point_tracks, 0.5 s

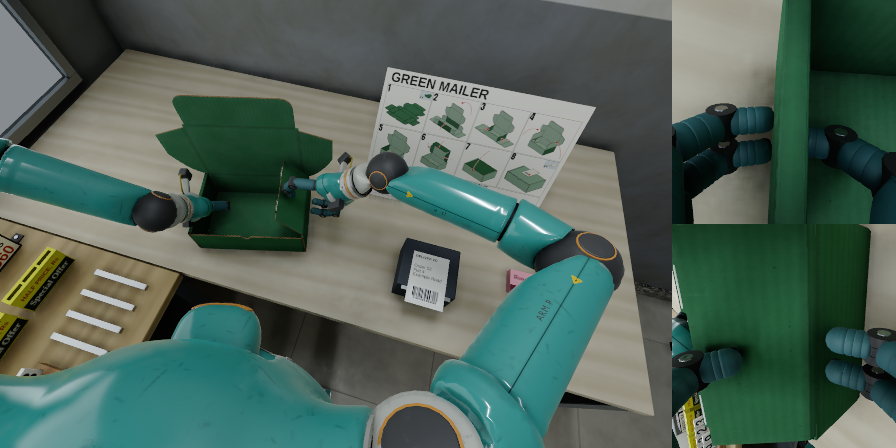R -77 -52 711, -70 15 69, 69 36 62, 52, tips 0 -35 132, 12 33 133, -12 34 133. L -314 -50 806, 5 -12 99, 100 1 -5, 7, tips 0 11 128, 12 -13 130, -12 -14 130. Base. Camera 706, 1 -47 -88
0: (338.9, 187.3, 0.628)
1: (288.1, 192.9, 0.689)
2: (312.5, 206.0, 0.733)
3: (0.000, -0.035, 0.132)
4: (0.012, 0.033, 0.133)
5: (-0.012, 0.034, 0.133)
10: (186.7, 206.5, 0.687)
11: (216.2, 203.3, 0.805)
12: (205.8, 203.2, 0.806)
13: (0.000, 0.011, 0.128)
14: (0.012, -0.013, 0.130)
15: (-0.012, -0.014, 0.130)
base: (0.000, 0.000, 0.000)

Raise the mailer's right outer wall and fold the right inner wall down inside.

0: (314.0, 187.9, 0.628)
1: (281.2, 198.6, 0.723)
2: (313.4, 206.6, 0.750)
3: (0.000, -0.038, 0.134)
4: (0.012, 0.036, 0.136)
5: (-0.012, 0.036, 0.136)
10: (189.9, 211.6, 0.702)
11: (217.1, 205.9, 0.820)
12: (207.8, 205.8, 0.821)
13: (0.000, 0.010, 0.128)
14: (0.012, -0.012, 0.130)
15: (-0.012, -0.011, 0.130)
